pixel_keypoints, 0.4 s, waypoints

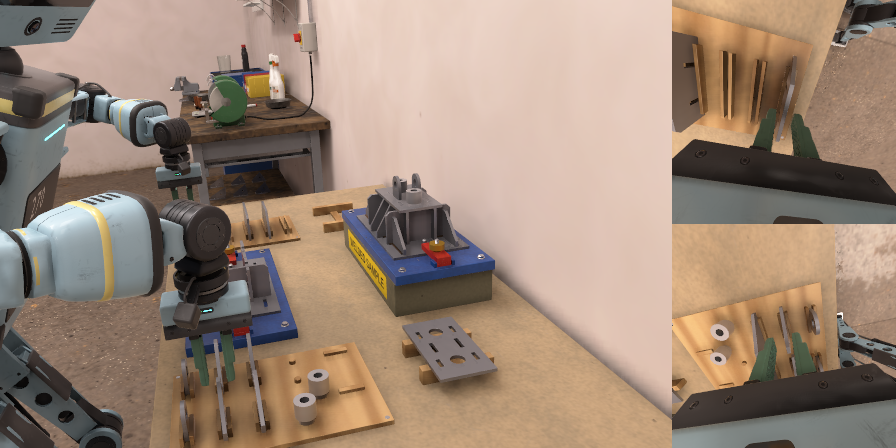R -162 202 789, 7 94 33, -97 14 -19, 23. L -399 -35 1531, 7 94 34, -97 14 -19, 23. Base. Camera 536, -7 -94 -33

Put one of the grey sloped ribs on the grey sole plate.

R368601500 L344432508 B500500500
